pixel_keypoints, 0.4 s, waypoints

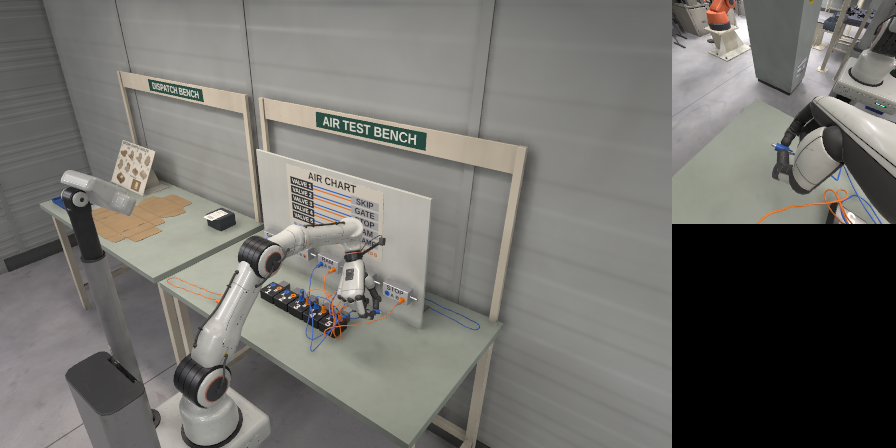R 134 304 1581, 50 80 34, -43 57 -70, 0, tips 25 52 154, 26 79 156, 9 65 89, -14 62 79, -32 60 72. Base. Camera 2063, -2 -89 -46

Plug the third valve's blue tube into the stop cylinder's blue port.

R518583514535613523536620522t503520490i504481489m500500500r500500500l501500500 B500500500
